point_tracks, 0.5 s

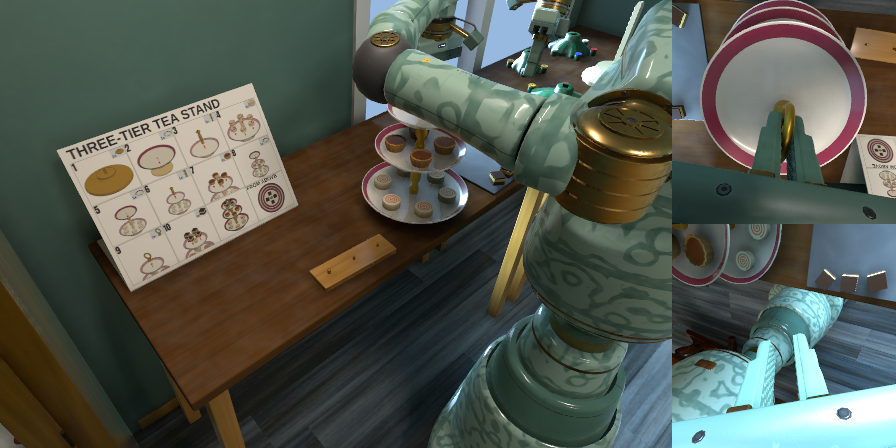R 425 -334 1050, -21 92 34, 47 -21 86, 18. L 184 -265 977, 0 74 67, -85 35 -39, 7. Base. Camera 752, 0 -74 -67
0: (548.7, 12.0, 1.009)
1: (528.0, 69.9, 1.033)
2: (530.1, 71.0, 1.066)
10: (433.6, 33.2, 0.897)
11: (420.3, 94.2, 0.972)
12: (430.7, 91.0, 0.982)
base: (0.000, 0.000, 0.000)

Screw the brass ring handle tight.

0: (548.6, 12.0, 1.009)
1: (527.9, 69.9, 1.033)
2: (530.0, 71.0, 1.066)
10: (433.5, 33.4, 0.897)
11: (421.0, 91.6, 0.981)
12: (429.9, 94.1, 0.973)
